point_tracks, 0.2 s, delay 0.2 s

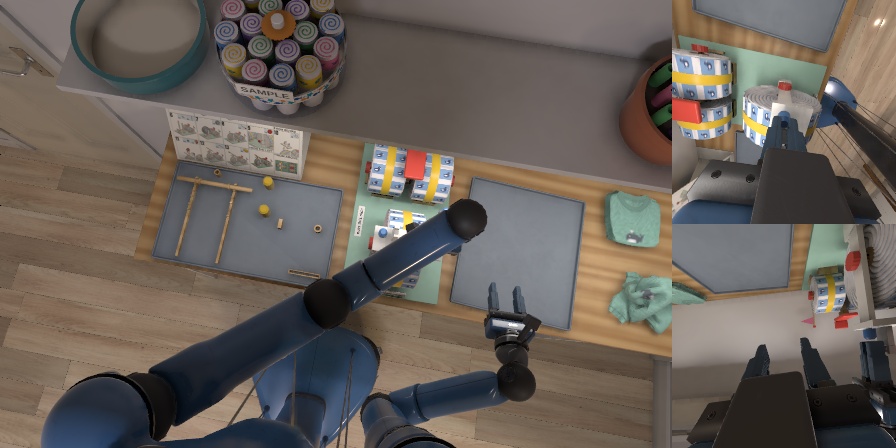R 405 162 999, 17 -72 67, -99 -14 11, 46. L 251 39 1017, 0 22 98, -17 96 -22, 10. Base. Camera 1312, 0 -22 -98
0: (509.1, 335.4, 0.918)
1: (517.7, 292.5, 0.996)
2: (489.5, 288.2, 1.003)
10: (451.1, 228.7, 0.900)
11: (437.0, 244.9, 1.014)
12: (438.4, 233.0, 1.021)
base: (0.000, 0.000, 0.000)

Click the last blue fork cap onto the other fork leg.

10: (450.6, 228.9, 0.903)
11: (436.7, 243.1, 1.018)
12: (437.7, 235.0, 1.022)
